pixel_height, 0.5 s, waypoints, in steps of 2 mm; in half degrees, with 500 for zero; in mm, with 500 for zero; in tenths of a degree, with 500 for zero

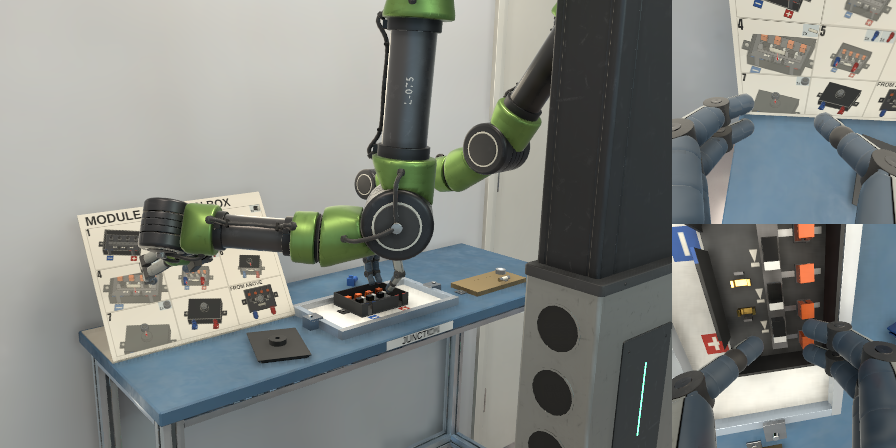R 112 521 1538, -11 99 8, -61 -13 78, 32, tips 0 -26 145, 12 24 146, -12 23 146. L -298 375 1172, -46 58 67, 82 0 57, 50, tips 0 34 146, 12 -33 146, -12 -33 147. Base. Camera 1434, 0 24 97, 100 0 0

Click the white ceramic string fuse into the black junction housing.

R425266469494549539510t500495501i500506501m500506501 L170269530500500500501t500500500i500500500m500500500 B500500500
